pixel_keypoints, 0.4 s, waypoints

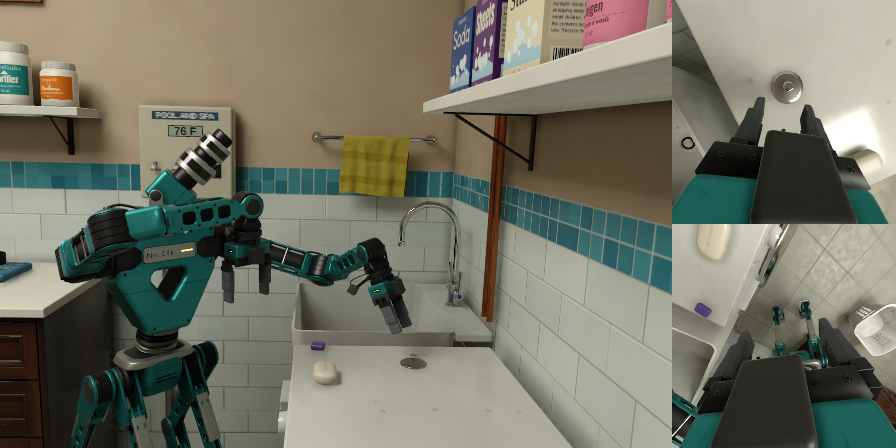R -210 163 1304, -3 99 15, -68 10 -73, 94. L 168 264 1435, 37 92 -10, -51 11 -86, 52. Camera 1420, 3 -99 -15

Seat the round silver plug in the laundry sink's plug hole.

R411527500429595500391608500 L551591490562661491574649492
